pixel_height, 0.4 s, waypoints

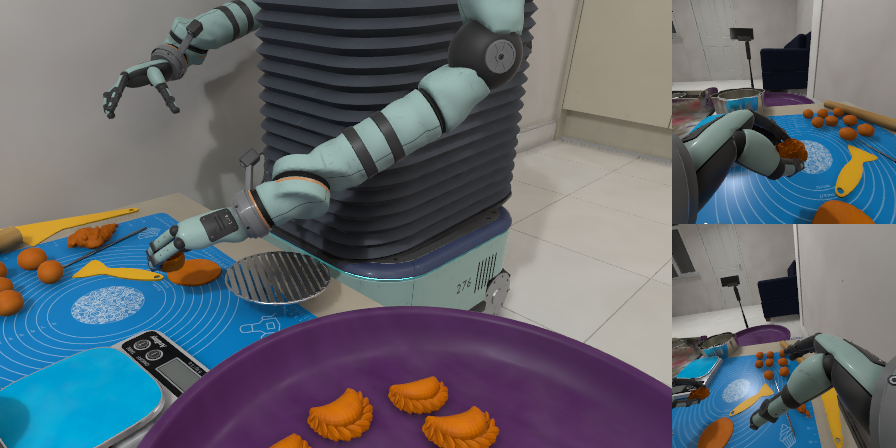R -313 208 890, 27 59 -76, -93 -5 -36, 81, tips 13 -10 103, 18 89 104, 3 90 105. L -215 345 639, -66 68 33, 56 15 81, 24, tips 15 -22 105, 18 -60 106, 4 -58 106. Camera 424, 1 42 91, 100 -3 0

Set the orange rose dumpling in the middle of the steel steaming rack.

R142108216500500500500 L241250082500503501499t500500500i500500500m500501500
